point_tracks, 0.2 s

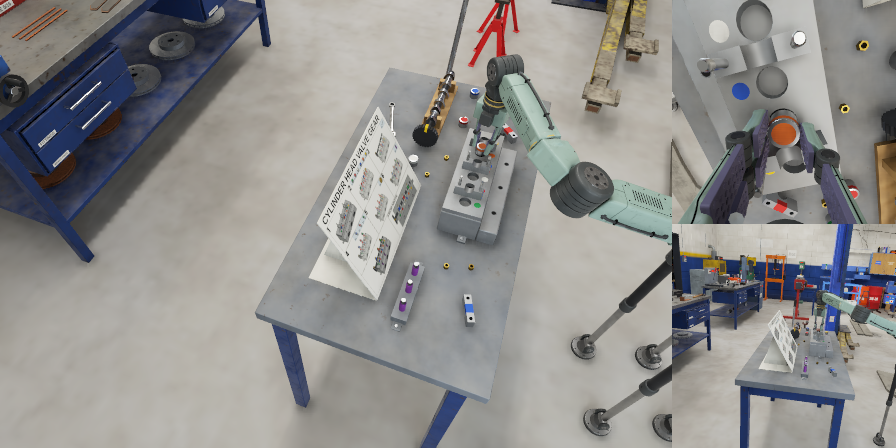R 423 -232 1376, 3 60 80, -80 -47 38, 29. Base. Camera 1107, -3 -60 -80
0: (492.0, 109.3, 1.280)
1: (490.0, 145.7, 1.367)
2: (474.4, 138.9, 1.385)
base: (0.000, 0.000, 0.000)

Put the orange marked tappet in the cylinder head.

0: (491.1, 112.6, 1.289)
1: (487.6, 147.9, 1.377)
2: (475.1, 142.3, 1.392)
